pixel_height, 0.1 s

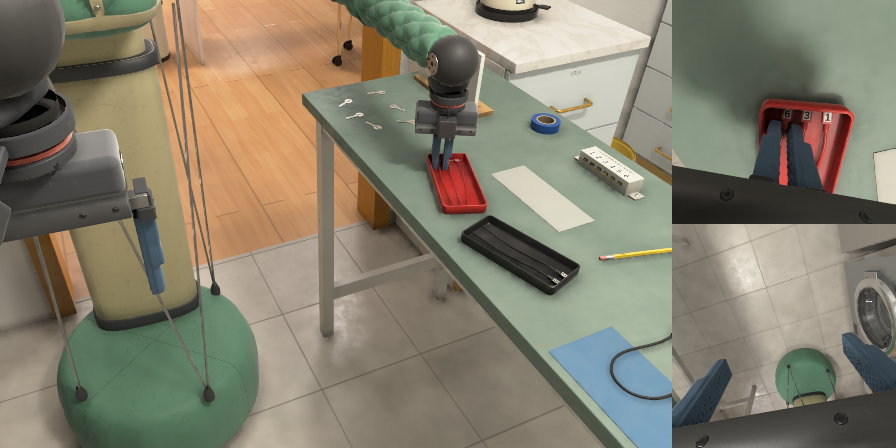R -198 328 340, 0 100 0, -94 0 -34, 110. L 206 641 1034, 0 100 0, 100 0 -9, 8. Camera 660, 0 61 79, 100 0 0

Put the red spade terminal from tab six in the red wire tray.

L440153037500500500501
